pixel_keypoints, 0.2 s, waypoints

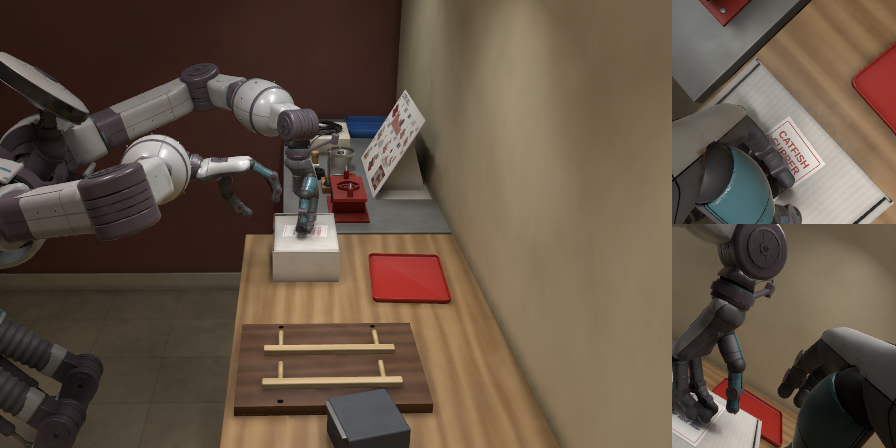R -184 -54 1783, 54 76 37, 84 -52 -17, 59, tips 22 18 153, 30 98 155, 5 98 154. L -81 -2 1887, -7 92 -39, -9 -40 -91, 19, tips 22 -38 153, 30 -78 155, 6 -77 154. Base. Camera 866, 3 -92 -40

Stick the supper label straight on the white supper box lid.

R395403480405477481436452482t500500500i500500500m500500500 L462436500456493498459504502t500500500i500500500m499493502 B500500500
